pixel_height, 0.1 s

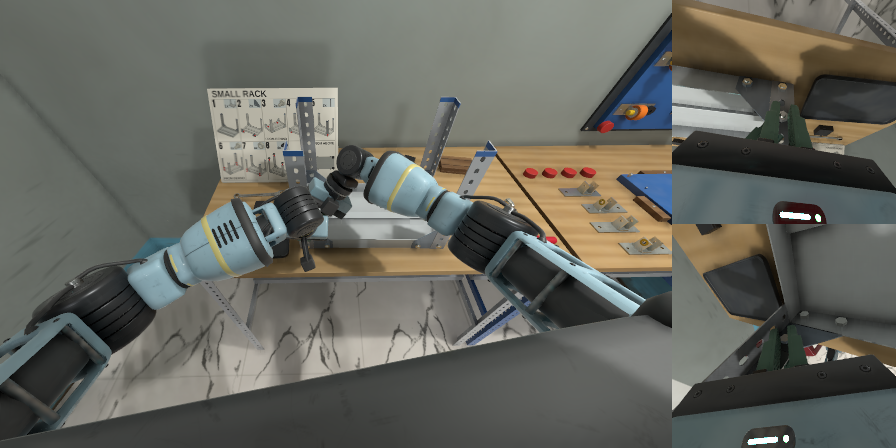R -76 496 431, -59 77 -24, 80 61 0, 12. L -81 501 396, -7 89 44, -100 -8 0, 13. Base. Head -10 49. Camera 576, 0 75 66, 100 0 0

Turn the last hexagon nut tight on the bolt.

R306224081500500500488 L304236075500500523487 B500500500 E499500
